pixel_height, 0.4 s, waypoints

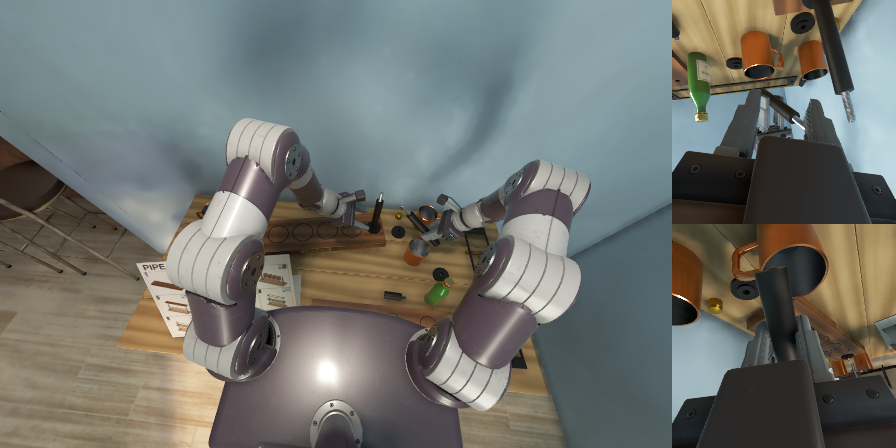R 314 728 432, -46 87 18, -43 -4 -90, 26. L 89 650 438, 68 71 16, 9 -30 95, 46. Base. Camera 891, 0 84 54, 100 0 0

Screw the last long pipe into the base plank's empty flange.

R401230153536463509487 L363218241 B500500500
